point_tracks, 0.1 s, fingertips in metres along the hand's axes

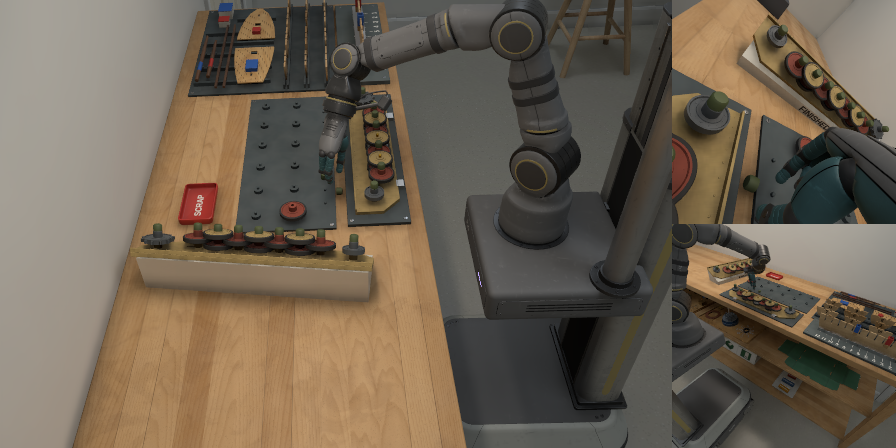R -3 -99 1301, 4 73 68, -47 61 -63, 14, tips 13 20 104, 12 58 105, 5 36 62. Base. Camera 1673, -4 -73 -68
0: (331.1, 121.9, 1.220)
1: (337.7, 167.8, 1.312)
2: (329.5, 177.7, 1.290)
3 thumb: (0.013, 0.020, 0.104)
4 index: (0.012, 0.058, 0.105)
5 middle: (0.005, 0.036, 0.062)
base: (0.000, 0.000, 0.000)

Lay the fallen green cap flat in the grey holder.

0: (333.2, 124.4, 1.217)
1: (338.2, 169.8, 1.311)
2: (332.8, 180.6, 1.287)
3 thumb: (0.013, 0.020, 0.105)
5 middle: (0.005, 0.037, 0.063)
